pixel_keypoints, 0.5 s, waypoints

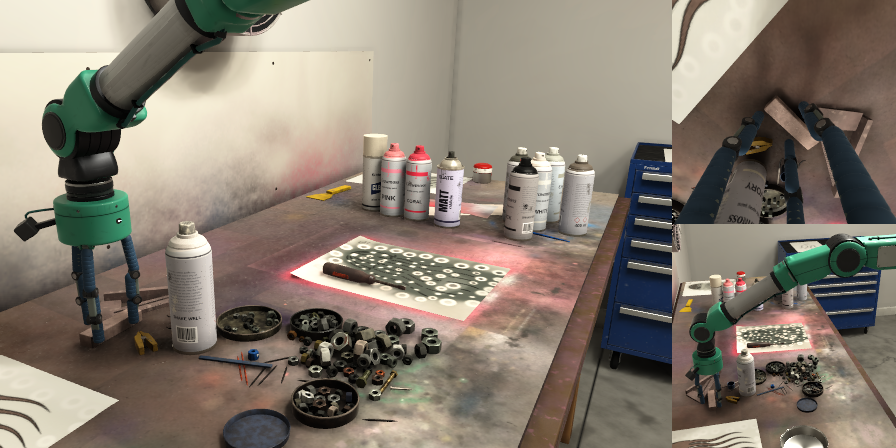R -352 149 885, 0 95 30, -89 -14 43, 63. Camera 433, 1 -96 -29

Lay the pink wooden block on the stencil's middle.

R263542504293659504254643503
